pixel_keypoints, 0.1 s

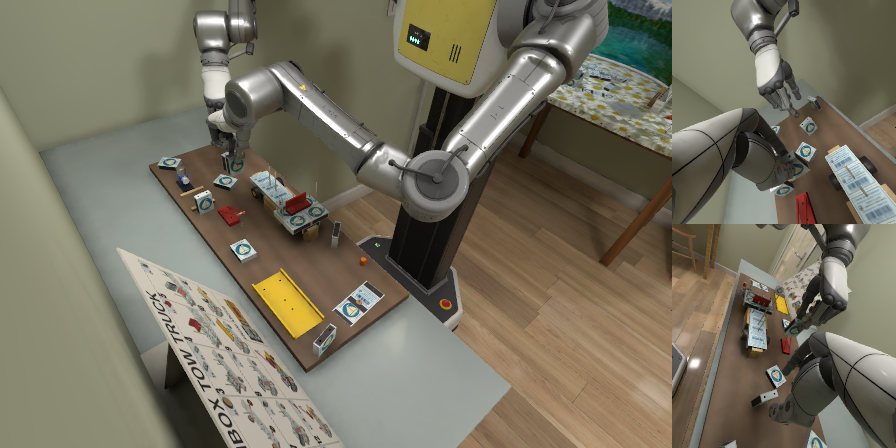R -275 -244 998, -7 71 70, 17 70 -69, 29, tips 13 20 134, 16 83 135, 7 47 80, -11 43 71. L -228 -152 876, -12 68 72, 67 59 -45, 0, tips 17 -40 134, 18 -64 135, 7 -48 69, -11 -45 61. Base. Camera 1535, 7 -71 -70

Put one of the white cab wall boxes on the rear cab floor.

R386289500t500500500i500499500m500500500r500500500 L415323476421399479416392480t502484495i502516494m500499499r500498499 B500500500
